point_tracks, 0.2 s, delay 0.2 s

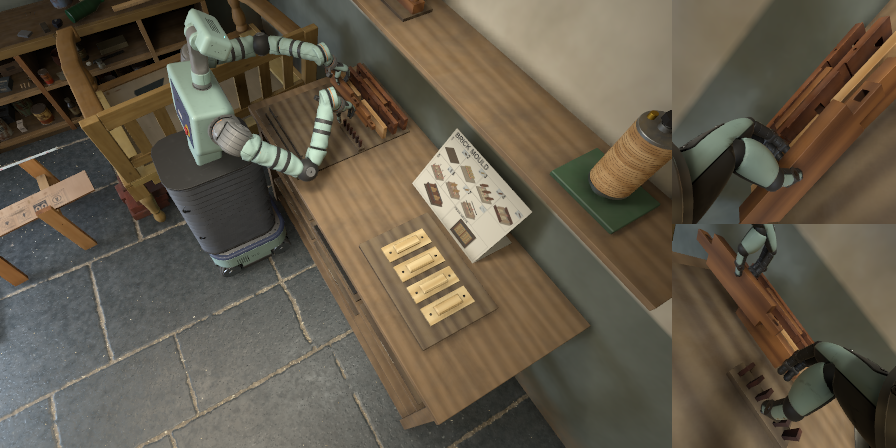R 38 -459 1719, 0 50 87, 77 -55 32, 39, tips 13 14 105, 17 65 106, 4 65 105. L 28 -657 1833, 0 49 87, -89 41 -23, 16, tips 13 -24 105, 18 -53 105, 3 -52 105. Base. Camera 1388, 0 -50 -87
0: (344.4, 95.7, 1.615)
1: (338.6, 120.3, 1.710)
2: (348.9, 114.0, 1.729)
3: (0.013, 0.014, 0.105)
4: (0.017, 0.065, 0.106)
5: (0.004, 0.065, 0.105)
10: (341.4, 58.9, 1.728)
11: (337.7, 82.1, 1.829)
12: (344.5, 79.6, 1.837)
13: (0.013, -0.024, 0.105)
14: (0.018, -0.053, 0.105)
15: (0.003, -0.052, 0.105)
base: (0.000, 0.000, 0.000)

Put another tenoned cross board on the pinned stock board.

0: (350.7, 81.3, 1.658)
1: (345.8, 105.1, 1.756)
2: (354.0, 101.1, 1.768)
3: (0.014, 0.026, 0.102)
4: (0.017, 0.056, 0.104)
5: (0.004, 0.060, 0.104)
10: (324.2, 43.6, 1.700)
11: (322.7, 67.2, 1.804)
12: (327.3, 66.7, 1.805)
13: (0.014, -0.034, 0.102)
14: (0.018, -0.048, 0.104)
15: (0.003, -0.048, 0.104)
